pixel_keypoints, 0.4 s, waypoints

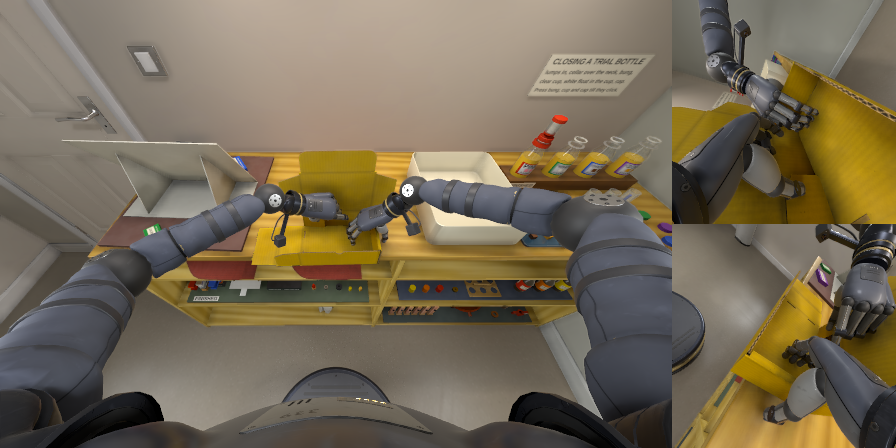R 102 51 728, 5 61 79, -100 3 3, 80, tips 14 -2 124, 22 94 125, 4 93 125, -13 96 122, -28 96 107. L -14 -17 721, 23 17 96, -97 4 23, 54, tips 16 1 124, 15 -93 126, 7 -43 74, -10 -40 66, -22 -39 59. Base. Head 0 52. Camera 1460, 0 -62 -78

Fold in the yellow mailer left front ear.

R532490519549525512514527517t500499501i499501500m497513502r500500500l500500500 L481483485479498484500498494t498497500i500501500m500499499r500500500l500500500 E500500
